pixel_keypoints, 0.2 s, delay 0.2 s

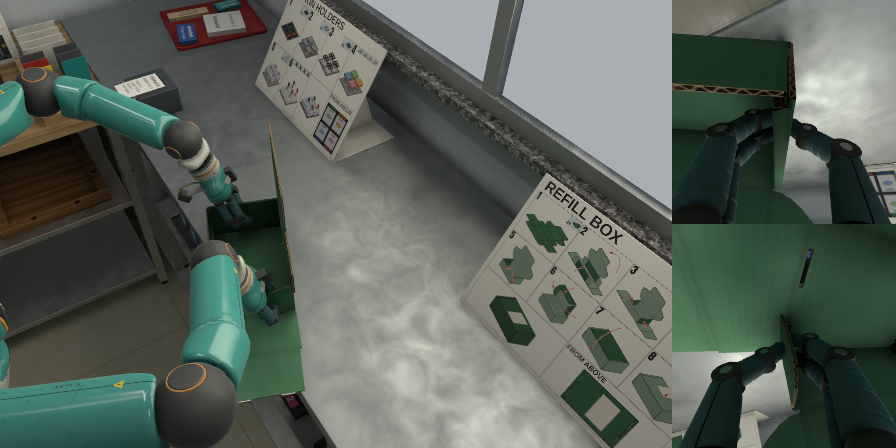R -121 156 1115, 29 41 87, -41 -77 50, 0, tips 0 -5 142, 12 8 146, -12 8 147. L -201 -17 1269, 37 60 71, -18 -70 69, 4, tips 0 9 142, 12 -12 145, -12 -12 145. Base. Camera 948, 0 -70 -72

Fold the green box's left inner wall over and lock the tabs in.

R410595505438635503434618505t500514493i500480490m500479489 L380439497407484500408494504t500488495i500510496m500512495 B500500500
